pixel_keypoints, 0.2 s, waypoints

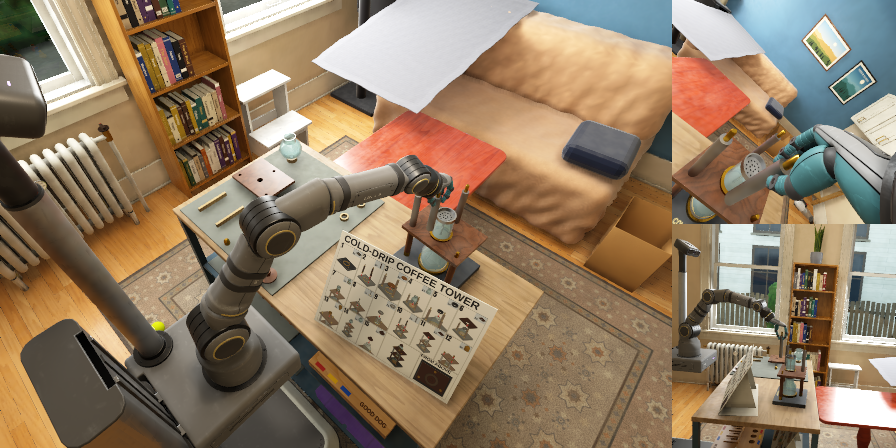R 254 -61 993, 14 57 81, 78 -57 27, 13, tips 13 27 105, 18 53 105, 3 51 105. Base. Camera 1063, -1 -66 -75

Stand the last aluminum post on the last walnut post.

R630432482621483485628477480t502515495i499489496m500496498 B500500500
